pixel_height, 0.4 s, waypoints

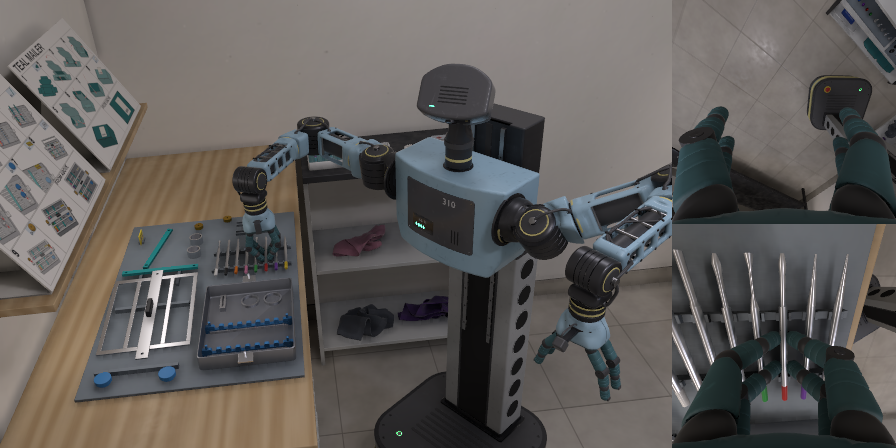R -250 951 1457, 6 100 0, 99 -6 9, 3, tips 19 -10 131, 19 10 131, -19 10 131, -19 -10 131. L 384 869 885, 0 100 0, -67 0 74, 112, tips 19 66 131, 19 -66 131, -19 -66 131, -19 66 131. Base. Camera 980, -3 51 86, 100 6 0

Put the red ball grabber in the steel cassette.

R264247053500500499497t500508497i500488495m500488495r500511495 L576369111500500500500 B500500500
